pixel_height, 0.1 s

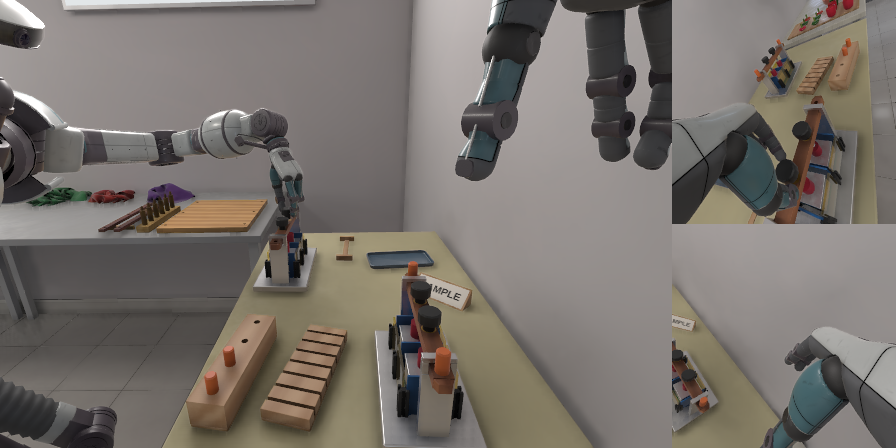R 153 31 246, 0 100 0, 93 0 37, 119, tips 21 -14 152, 30 130 154, 6 130 155. L -143 285 977, -1 100 1, -62 -1 79, 23, tips 22 -28 153, 22 -88 155, 9 -55 87. Base. Camera 461, -1 32 95, 100 2 0

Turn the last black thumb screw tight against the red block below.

R561145430500500500500t500500500i500500500m500500500 L287207177499456498501t500500500i500499500m500501505 B500500500
